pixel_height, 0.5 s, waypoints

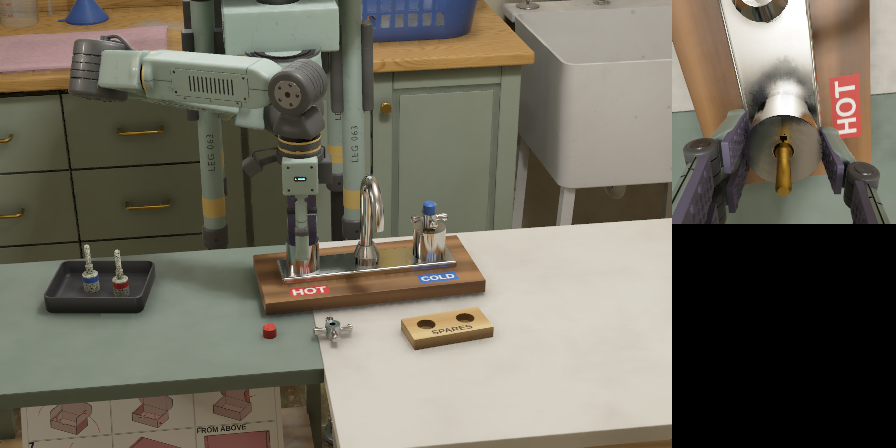R -64 754 1502, 0 100 0, 2 0 -100, 49. Camera 838, -1 44 90, 100 2 0

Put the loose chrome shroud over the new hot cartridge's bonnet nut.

R302239084500500500521
